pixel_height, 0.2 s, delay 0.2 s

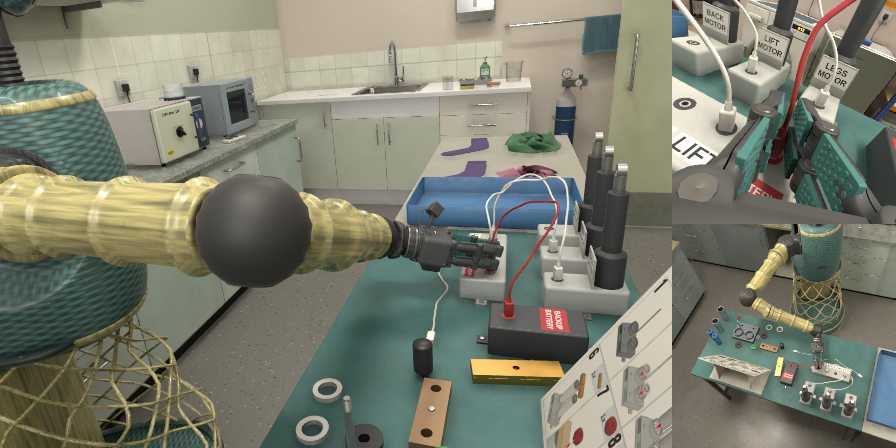R 266 431 864, 97 26 1, 1 -1 -100, 12. Camera 519, -3 36 93, 100 9 0

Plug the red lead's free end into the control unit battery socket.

R489263066500499503488
